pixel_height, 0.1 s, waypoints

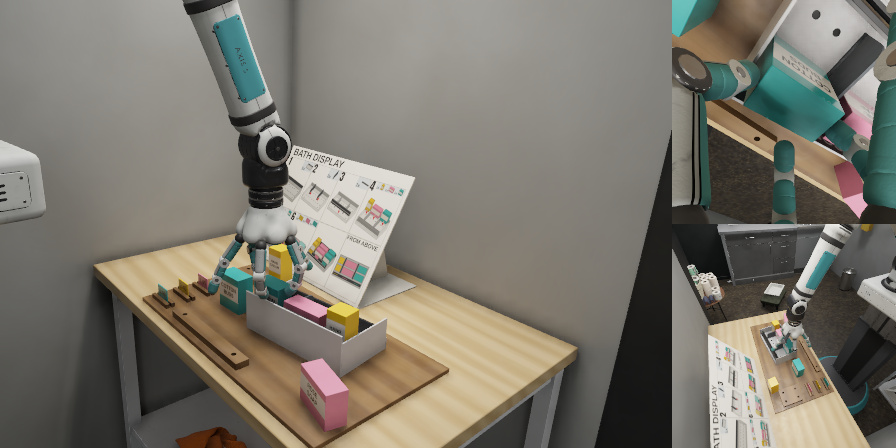R -105 411 873, 2 100 -1, 52 -2 -86, 63, tips 0 -41 147, 100 -33 140, 24 35 147, -20 28 145, -91 -30 145. Base. Camera 518, 1 32 95, 100 -4 0

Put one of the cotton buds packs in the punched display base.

R267279116500500500505t500498500i501500499m501501500r499501500l500500500 B500500500
